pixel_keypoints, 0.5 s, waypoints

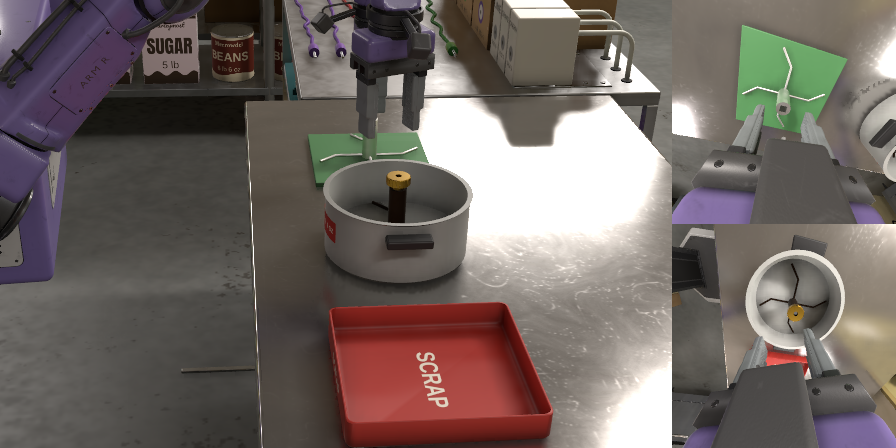R 68 -131 1346, -2 88 48, 89 -20 41, 54. L 58 -201 1669, -2 88 48, 17 47 -86, 54. Base. Camera 1616, 2 -88 -48

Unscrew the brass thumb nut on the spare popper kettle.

R563220512535342536582363485 L538202500 B500500500
